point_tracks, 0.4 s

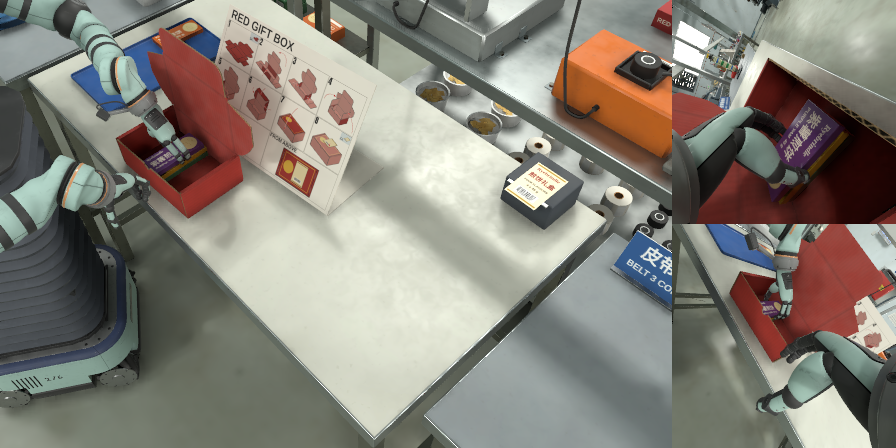R -396 -28 1229, 1 62 78, 46 -70 55, 63, tips 12 1 105, 18 76 106, 4 77 105. L -364 -162 1446, 16 49 86, -72 -54 44, 51, tips 13 -6 105, 18 -69 105, 3 -70 106. Base. Camera 1870, -1 -62 -78
0: (110.1, 164.7, 1.135)
1: (113.6, 223.4, 1.206)
2: (141.3, 193.5, 1.252)
3: (0.012, 0.001, 0.105)
4: (0.018, 0.076, 0.106)
5: (0.004, 0.077, 0.105)
10: (151.8, 117.3, 1.343)
11: (163.7, 143.4, 1.461)
12: (183.0, 159.0, 1.430)
13: (0.013, -0.006, 0.105)
14: (0.018, -0.069, 0.105)
15: (0.003, -0.070, 0.106)
base: (0.000, 0.000, 0.000)

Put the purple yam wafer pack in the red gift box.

0: (110.1, 164.7, 1.135)
1: (113.6, 223.4, 1.206)
2: (141.3, 193.6, 1.252)
4: (0.018, 0.077, 0.106)
5: (0.004, 0.076, 0.106)
10: (151.8, 117.3, 1.343)
11: (162.8, 142.6, 1.463)
12: (183.9, 159.7, 1.428)
13: (0.013, -0.002, 0.105)
14: (0.018, -0.074, 0.105)
15: (0.003, -0.073, 0.105)
